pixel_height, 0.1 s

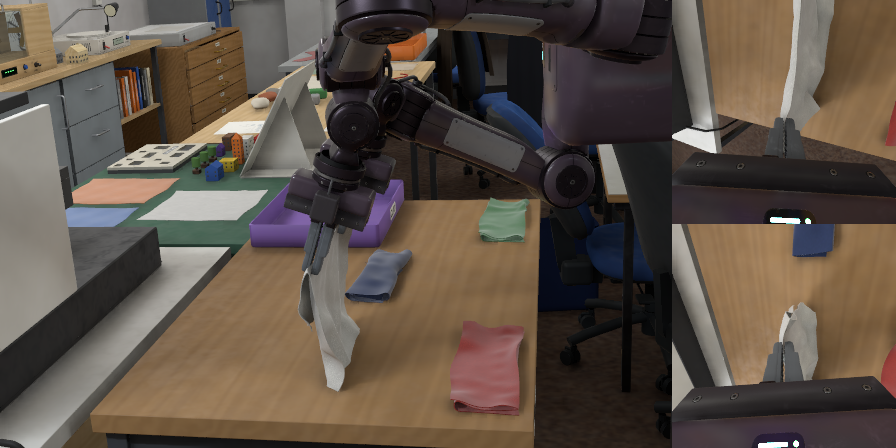R -25 439 1453, -32 95 6, 93 33 -19, 2. L -61 439 1274, -32 95 6, 93 32 -18, 2. Base. Camera 618, -2 29 96, 100 7 0

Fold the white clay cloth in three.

R325228171500500499502 L298268171500500498501 B500500500
